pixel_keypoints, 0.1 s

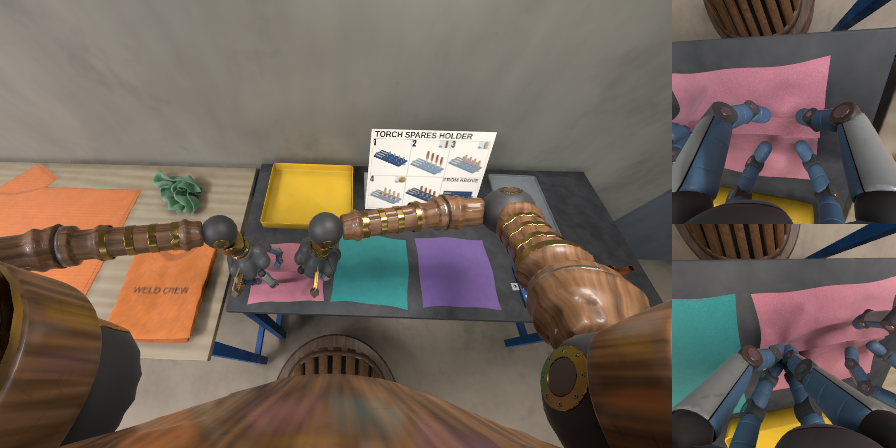R -72 153 836, -17 49 85, -65 -71 28, 0, tips 0 -10 180, 8 1 183, -2 10 184, -13 2 180. L -232 164 860, 18 51 84, -74 63 -23, 55, tips 0 35 179, 38 0 179, 0 -39 179, -36 0 179. Base. Camera 848, 0 -51 -86

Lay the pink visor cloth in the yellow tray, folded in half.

R481547500478570502476567498t500517490i471499484m502471484r522498487 L413551501421582503437562500t500495500i496500500m500504500r506500500 B500500500
